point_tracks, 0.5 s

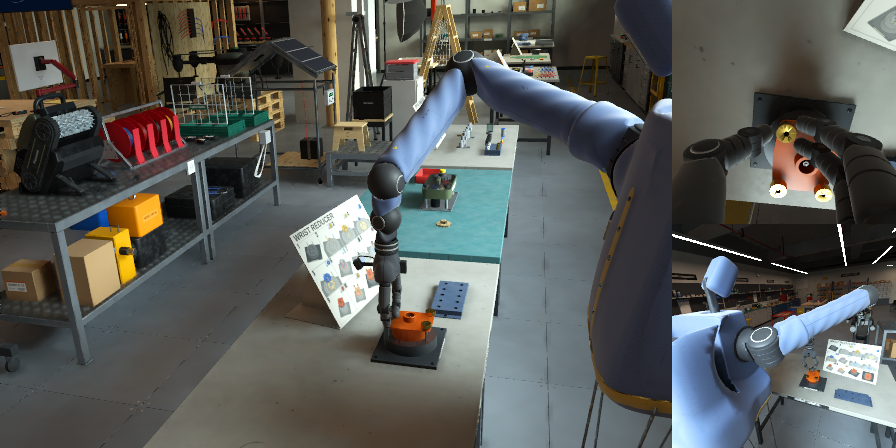R 135 235 1598, 5 94 33, 23 -34 91, 26, tips 0 -25 177, 15 24 178, -15 24 178. Base. Camera 871, -5 -94 -33
0: (386.1, 271.2, 1.557)
1: (385.7, 318.0, 1.576)
2: (388.6, 309.6, 1.619)
3: (0.000, -0.025, 0.177)
4: (0.015, 0.024, 0.178)
5: (-0.015, 0.024, 0.178)
base: (0.000, 0.000, 0.000)

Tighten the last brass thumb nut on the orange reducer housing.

0: (386.6, 273.4, 1.561)
1: (389.9, 318.1, 1.588)
2: (385.4, 313.4, 1.613)
3: (0.000, -0.014, 0.177)
4: (0.015, 0.013, 0.179)
5: (-0.015, 0.018, 0.178)
